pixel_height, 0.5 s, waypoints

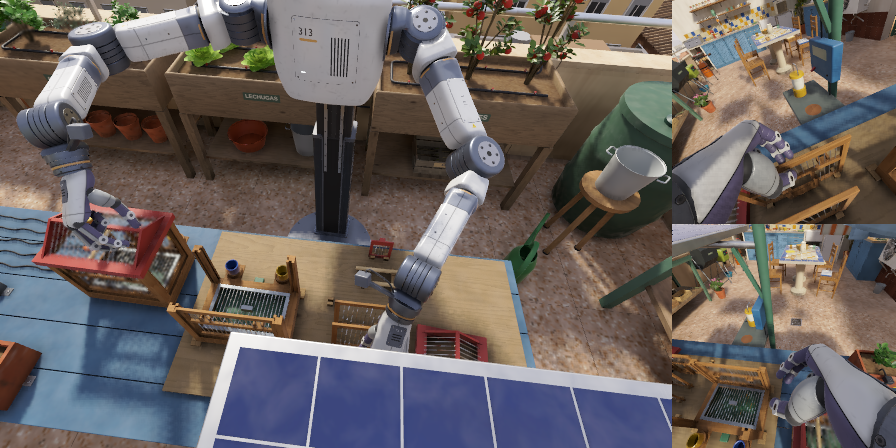R -400 554 373, 56 83 -5, -29 14 -95, 29, tips 15 25 125, 24 69 126, 6 69 125, -10 40 66, -21 39 59. L 79 742 191, -34 94 4, 11 0 99, 14, tips 16 -31 124, 24 -61 126, 6 -60 126, -10 -40 66, -22 -40 59. Base. Camera 923, 2 81 59, 100 -3 0

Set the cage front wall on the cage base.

R126232369500500500501t500500500i500500499m500500500r500500500l500500500 L362355179500500500486t499496500i500510499m500507500r500500499l500500499 B500500500
